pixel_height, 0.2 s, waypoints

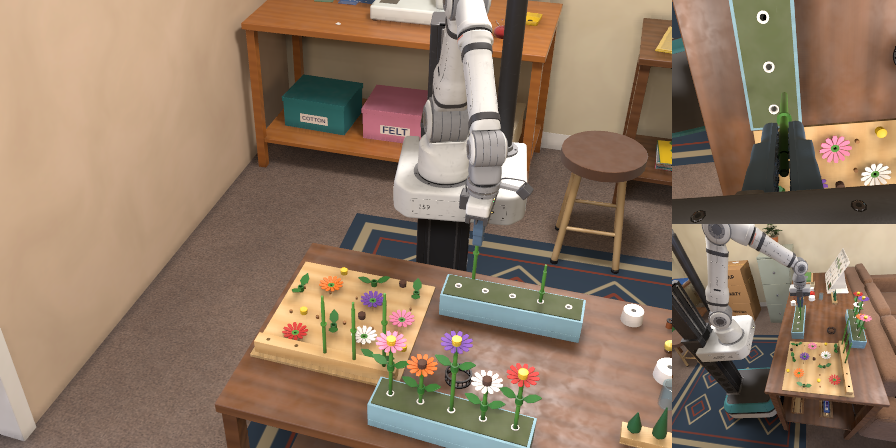R 279 1054 1410, 0 100 1, -33 1 -94, 7. Base. Camera 1279, -2 58 81, 100 3 0

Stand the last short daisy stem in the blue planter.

R490239211500500500497 B499500500
